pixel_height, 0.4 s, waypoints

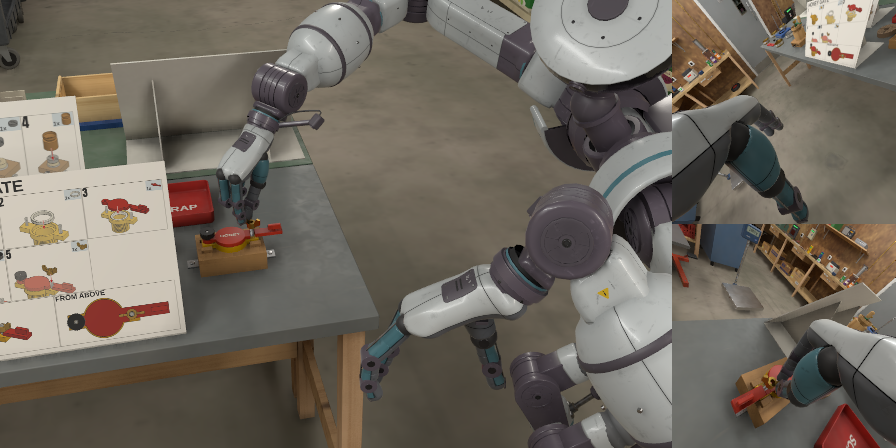R -176 827 1289, -6 100 -7, -64 -9 -76, 0, tips 21 48 153, 25 66 155, 9 55 80. L 120 660 676, 0 100 0, 100 0 1, 119, tips 21 14 152, 30 -130 154, 6 -130 154. Base. Camera 925, 0 55 83, 100 0 0

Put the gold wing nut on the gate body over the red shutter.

R242215093t502516494i503483493m500500500 L435376265 B500500500
